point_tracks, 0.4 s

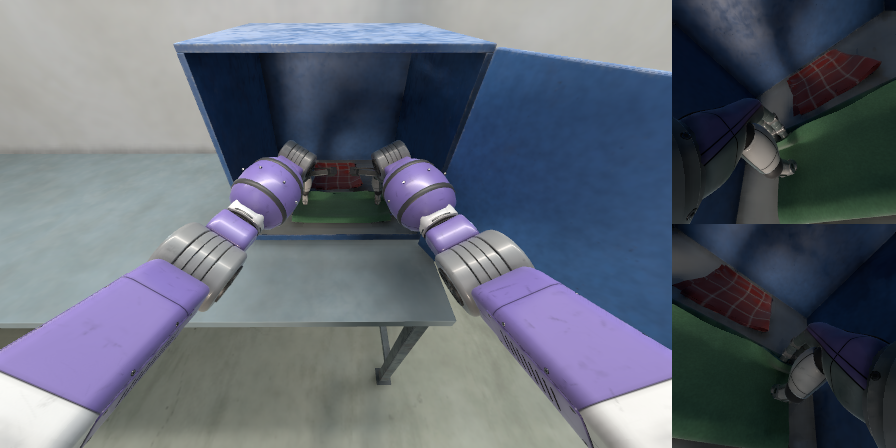R 133 -90 712, 5 66 75, 16 -74 65, 34, tips 15 22 124, 21 71 125, 4 71 125, -12 71 122. L -100 -89 711, -5 66 75, 19 74 -65, 34, tips 15 -23 124, 21 -71 125, 4 -72 125, -12 -72 121. Base. Head 0 45. Camera 1307, 0 -71 -71
0: (380.7, 161.8, 0.622)
1: (376.3, 200.3, 0.694)
2: (377.0, 189.1, 0.730)
3: (0.015, 0.022, 0.124)
4: (0.021, 0.071, 0.125)
5: (0.004, 0.071, 0.125)
6: (-0.012, 0.071, 0.122)
10: (300.8, 162.2, 0.621)
11: (304.3, 200.6, 0.693)
12: (302.6, 189.5, 0.728)
13: (0.015, -0.023, 0.124)
14: (0.021, -0.071, 0.125)
15: (0.004, -0.072, 0.125)
16: (-0.012, -0.072, 0.121)
base: (0.000, 0.000, 0.000)
head: (-0.001, 0.784)

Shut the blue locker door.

0: (381.7, 154.5, 0.602)
1: (377.2, 194.4, 0.677)
2: (377.9, 182.8, 0.711)
4: (0.021, 0.072, 0.125)
6: (-0.013, 0.071, 0.122)
10: (300.2, 155.3, 0.601)
11: (303.7, 195.1, 0.676)
12: (302.0, 183.6, 0.709)
15: (0.004, -0.071, 0.125)
